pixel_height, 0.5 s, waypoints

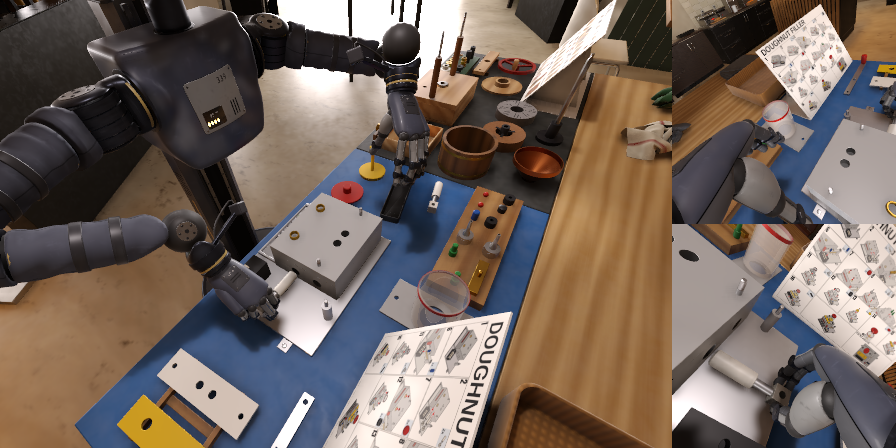R -183 587 301, 0 100 1, 83 0 -55, 16, tips 15 32 123, 24 63 125, 7 63 124, -10 43 56, -22 42 51. L 82 405 517, -29 95 -12, -39 0 92, 96, tips 15 10 124, 21 -102 125, 4 -104 125, -12 -104 122, -28 -102 103. Base. Camera 625, -4 75 66, 100 5 0

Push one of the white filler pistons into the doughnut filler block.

R265301038502501498485t502524491i498488496m499488495r500500500l500500501 L385163221t500500500i500499500m500500500 B500500500
